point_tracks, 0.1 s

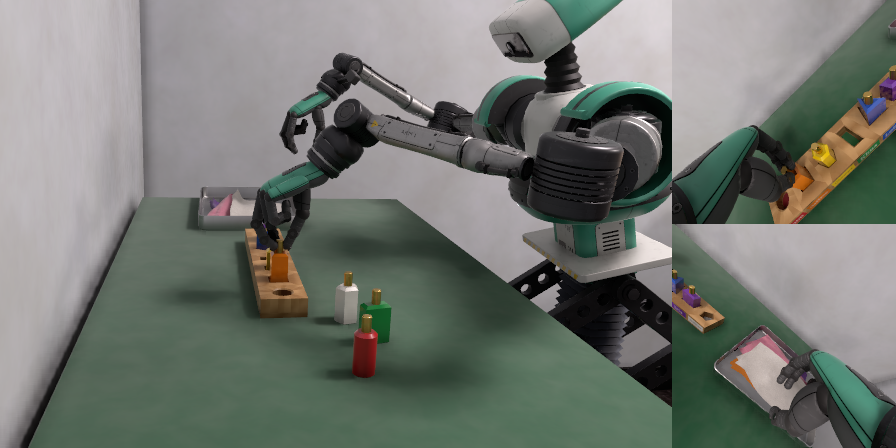R -76 -181 1535, -4 97 24, -96 3 -29, 32, tips 15 23 124, 23 70 125, 7 70 125, -10 40 66, -21 39 60. L -87 27 1019, -9 97 23, 100 8 3, 3, tips 15 -37 124, 24 -53 125, 7 -58 125, -10 -42 56, -22 -42 51. Base. Camera 370, 5 -97 -24
0: (304.5, 95.4, 1.507)
1: (313.6, 146.9, 1.543)
2: (292.3, 146.8, 1.528)
3: (0.015, 0.023, 0.124)
4: (0.023, 0.070, 0.125)
5: (0.007, 0.070, 0.125)
6: (-0.010, 0.040, 0.066)
7: (-0.021, 0.039, 0.060)
10: (285.1, 164.8, 0.991)
11: (287.2, 240.8, 1.020)
12: (272.6, 239.6, 1.019)
13: (0.015, -0.037, 0.124)
14: (0.024, -0.053, 0.125)
15: (0.007, -0.058, 0.125)
16: (-0.010, -0.042, 0.056)
17: (-0.022, -0.042, 0.051)
base: (0.000, 0.000, 0.000)

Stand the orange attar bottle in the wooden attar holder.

0: (304.5, 95.3, 1.507)
1: (313.7, 146.9, 1.543)
2: (292.2, 146.8, 1.528)
4: (0.023, 0.071, 0.125)
5: (0.006, 0.070, 0.125)
7: (-0.021, 0.039, 0.059)
10: (284.9, 168.3, 0.993)
11: (286.0, 244.0, 1.021)
12: (273.3, 243.0, 1.020)
13: (0.016, -0.047, 0.121)
14: (0.022, -0.049, 0.124)
15: (0.006, -0.052, 0.123)
16: (-0.011, -0.042, 0.057)
17: (-0.021, -0.041, 0.051)
